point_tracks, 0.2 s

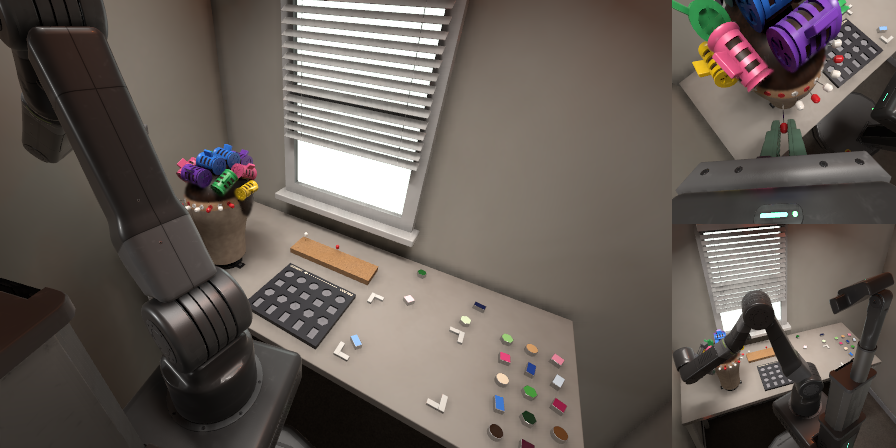R -444 -74 809, 43 62 66, 40 53 -75, 10. Base. Camera 672, 6 -83 -56
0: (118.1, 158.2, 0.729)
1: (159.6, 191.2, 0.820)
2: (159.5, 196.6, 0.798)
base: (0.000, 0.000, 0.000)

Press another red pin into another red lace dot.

0: (120.5, 158.3, 0.731)
1: (161.6, 191.9, 0.818)
2: (161.6, 195.6, 0.803)
base: (0.000, 0.000, -0.001)
